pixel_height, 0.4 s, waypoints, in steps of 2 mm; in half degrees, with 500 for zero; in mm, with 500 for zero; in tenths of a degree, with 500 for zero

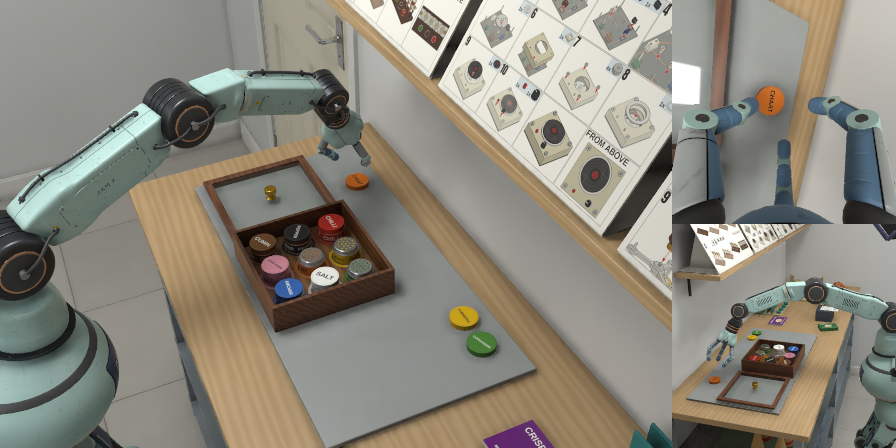R -13 1073 1614, 19 87 45, 97 -25 7, 64, tips 0 -40 147, 35 20 146, -35 20 147. Base. Camera 2052, -3 62 78, 100 5 0

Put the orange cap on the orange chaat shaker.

R355149485501500499499t500501500i499500500m500500500 B500500500
